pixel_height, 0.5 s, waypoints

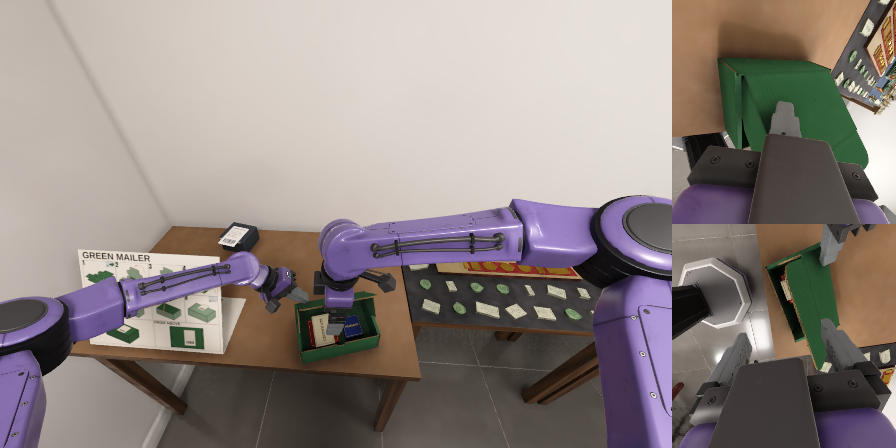R -7 476 302, -11 99 12, -3 -13 99, 94. L -96 619 422, 62 77 14, 75 -64 16, 0. Base. Camera 766, 0 63 78, 100 0 0

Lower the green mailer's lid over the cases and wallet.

R313310276493481488500 L302296146500500500501 B500500500
